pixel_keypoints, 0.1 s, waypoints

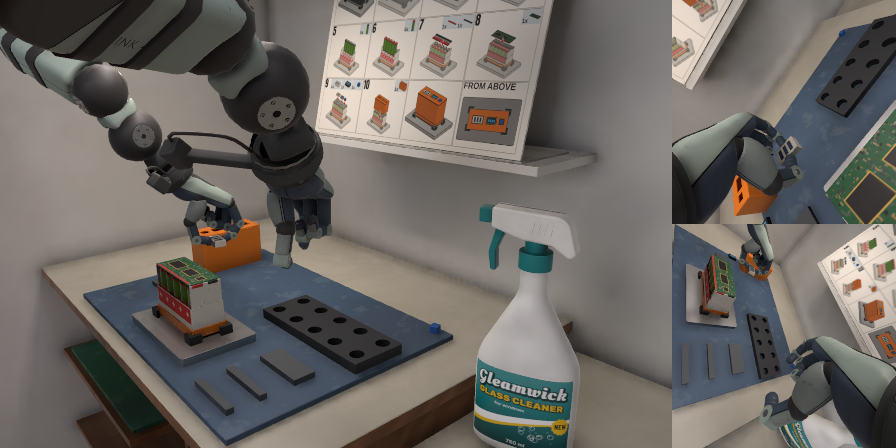R -42 36 589, 1 96 28, 25 -27 93, 31, tips 12 9 91, 13 69 92, 6 36 62, -8 34 56. L -183 32 879, 3 96 29, -85 18 -50, 7, tips 15 -25 90, 15 -51 92, 6 -38 53, -8 -35 47. Base. Camera 378, -2 -96 -28

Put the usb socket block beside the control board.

R455378498452563503466540496t499500500i500500500m500500499r500500500 L337411422339537425352533424t500493497i501507496m500501501r500500500 B500500500
